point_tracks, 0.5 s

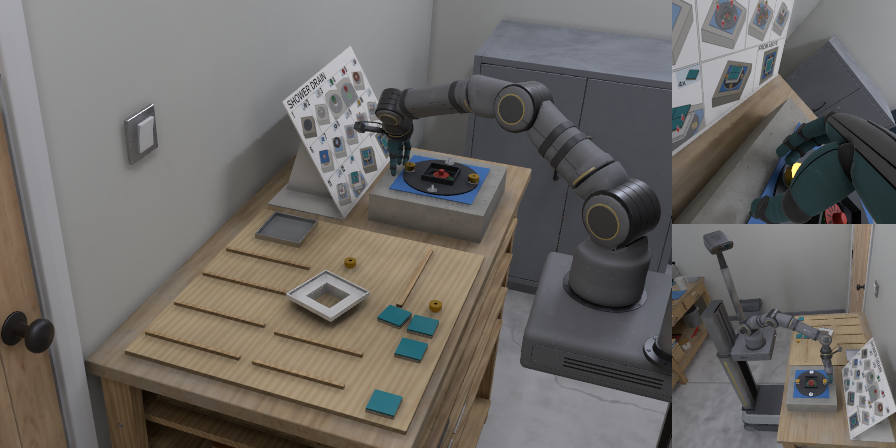R 143 -136 1934, -2 86 50, 37 -46 81, 46, tips 12 10 105, 17 68 105, 4 68 105. Base. Camera 947, 2 -86 -50
0: (399.6, 116.6, 1.874)
1: (392.2, 170.4, 1.908)
2: (400.8, 158.9, 1.961)
3: (0.012, 0.010, 0.105)
4: (0.017, 0.068, 0.105)
5: (0.004, 0.068, 0.105)
base: (0.000, 0.000, 0.000)

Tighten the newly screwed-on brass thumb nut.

0: (420.0, 117.8, 1.869)
1: (412.3, 171.7, 1.903)
2: (420.3, 160.2, 1.956)
3: (0.013, 0.009, 0.105)
5: (0.003, 0.066, 0.105)
base: (0.000, 0.000, 0.001)
